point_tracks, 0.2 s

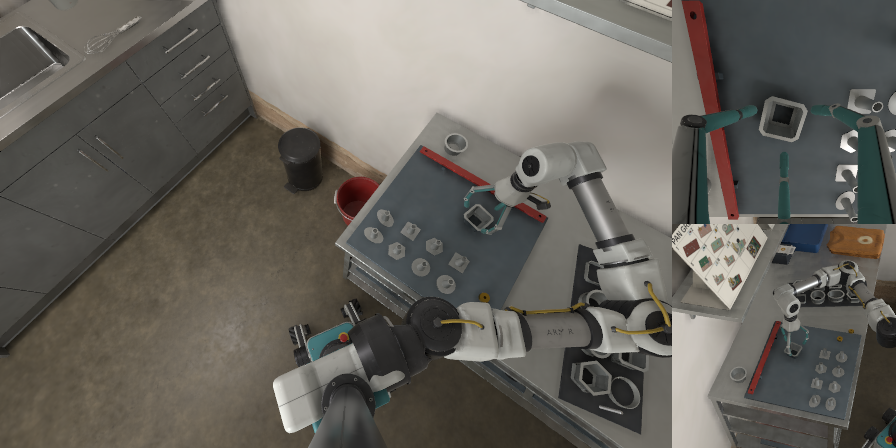R 463 -31 905, 1 36 93, -92 37 -14, 93, tips 0 -53 199, 46 27 200, -46 27 200. Base. Camera 914, -1 -36 -93
0: (502.7, 196.2, 0.793)
1: (497.4, 206.7, 0.913)
2: (466.7, 219.8, 0.898)
3: (0.000, -0.053, 0.199)
4: (0.046, 0.027, 0.200)
5: (-0.046, 0.027, 0.200)
base: (0.000, 0.000, 0.000)

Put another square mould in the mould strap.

0: (503.5, 197.2, 0.793)
1: (498.1, 207.5, 0.912)
2: (467.3, 220.7, 0.897)
